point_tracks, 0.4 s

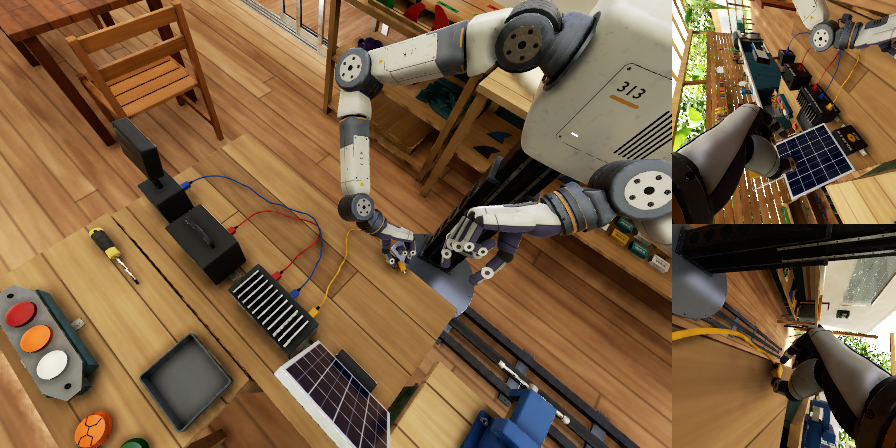R 182 106 846, 21 93 31, 92 -29 25, 14, tips 15 26 124, 16 67 125, 6 44 74, -10 41 66, -21 39 59. L 194 68 463, -43 85 29, 81 51 -29, 18, tips 15 -24 124, 15 -70 126, 7 -44 74, -10 -40 66, -21 -39 60. Base. Camera 791, 9 -48 -87
0: (393.2, 221.1, 0.808)
1: (394.3, 262.7, 0.841)
2: (404.8, 258.7, 0.850)
3: (0.015, 0.026, 0.124)
4: (0.016, 0.067, 0.125)
5: (0.006, 0.044, 0.074)
6: (-0.010, 0.041, 0.066)
7: (-0.021, 0.039, 0.059)
10: (507.6, 199.0, 0.428)
11: (472.5, 274.2, 0.458)
12: (449.4, 260.4, 0.469)
13: (0.015, -0.024, 0.124)
14: (0.015, -0.070, 0.126)
15: (0.007, -0.044, 0.074)
16: (-0.010, -0.040, 0.066)
17: (-0.021, -0.039, 0.060)
base: (0.000, 0.000, 0.000)

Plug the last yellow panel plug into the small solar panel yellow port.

0: (392.6, 221.8, 0.813)
1: (394.6, 262.6, 0.847)
2: (403.0, 259.5, 0.854)
3: (0.015, 0.031, 0.124)
4: (0.016, 0.062, 0.125)
10: (507.8, 198.7, 0.428)
11: (472.6, 273.8, 0.458)
12: (449.7, 260.1, 0.469)
13: (0.016, -0.023, 0.124)
15: (0.006, -0.044, 0.073)
16: (-0.010, -0.041, 0.066)
